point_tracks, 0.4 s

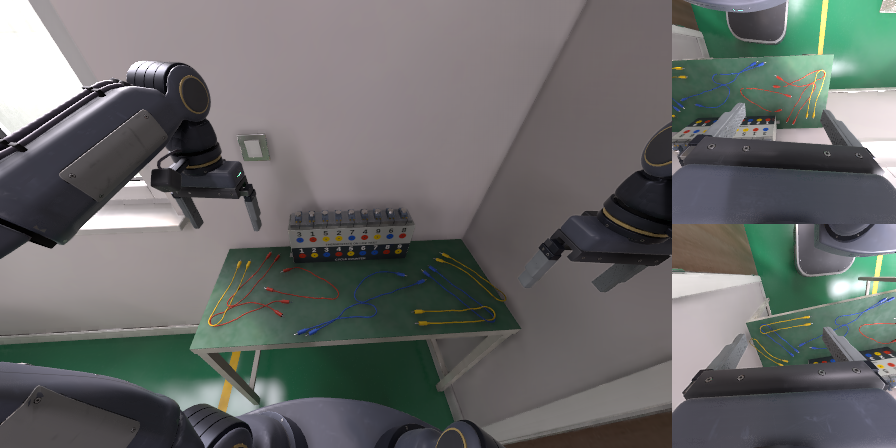R 379 94 370, 0 75 66, -100 -4 5, 110. L -215 -3 441, 0 75 66, -100 -4 5, 110. Base. Camera 1527, 0 -75 -66
0: (626.8, 226.0, 0.291)
1: (606.1, 282.3, 0.367)
2: (523.6, 277.9, 0.373)
10: (201.7, 165.0, 0.362)
11: (193.6, 220.0, 0.444)
12: (258.0, 222.7, 0.438)
base: (0.000, 0.000, 0.000)

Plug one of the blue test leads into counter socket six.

0: (627.1, 226.2, 0.291)
1: (606.3, 282.3, 0.367)
2: (523.7, 278.0, 0.373)
10: (201.7, 165.0, 0.361)
11: (193.7, 219.9, 0.444)
12: (258.1, 222.7, 0.437)
base: (0.041, -0.057, 0.076)
